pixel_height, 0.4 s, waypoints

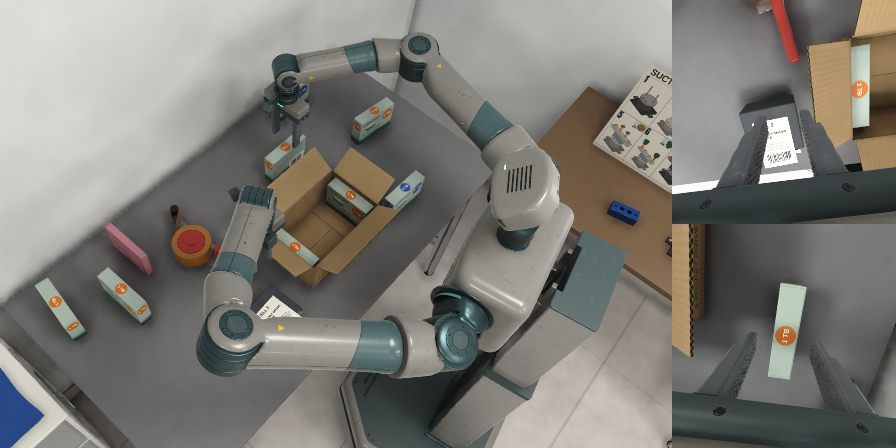R -27 1415 1140, 1 100 -1, -77 1 64, 67. L -73 1351 696, 0 100 0, 65 0 76, 41. Base. Camera 1574, 7 86 51, 100 -8 0

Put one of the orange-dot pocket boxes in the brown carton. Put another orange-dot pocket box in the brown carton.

R284148094501500501500 L259259223 B500500500
